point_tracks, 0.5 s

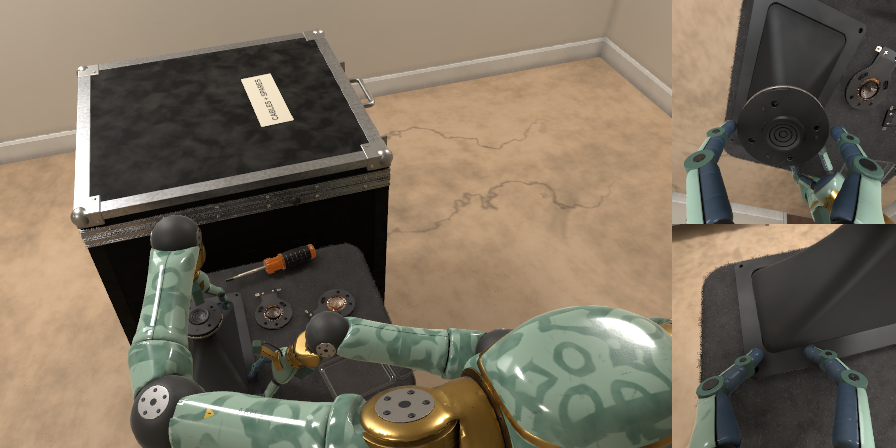R -130 255 986, -69 55 47, -7 -69 72, 32, tips 0 -22 96, 0 21 97. L -212 144 976, 3 72 70, 86 -38 35, 75, tips 0 43 96, 0 -42 97. Camera 1617, -3 -72 -70
0: (303.1, 350.2, 0.930)
1: (251.7, 400.1, 0.967)
2: (252.5, 370.7, 1.005)
3: (0.000, -0.022, 0.096)
4: (0.000, 0.021, 0.097)
10: (183.2, 264.0, 0.893)
11: (226.5, 302.9, 0.993)
12: (169.6, 329.3, 0.959)
13: (0.000, 0.043, 0.096)
14: (0.000, -0.042, 0.097)

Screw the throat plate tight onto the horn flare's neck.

0: (303.1, 352.4, 0.933)
1: (252.4, 404.1, 0.969)
2: (253.4, 371.6, 1.011)
3: (0.000, -0.027, 0.098)
4: (0.000, 0.022, 0.099)
10: (182.8, 264.3, 0.892)
11: (198.6, 292.8, 1.009)
12: (197.5, 341.2, 0.942)
13: (0.000, 0.044, 0.097)
14: (0.000, -0.043, 0.097)
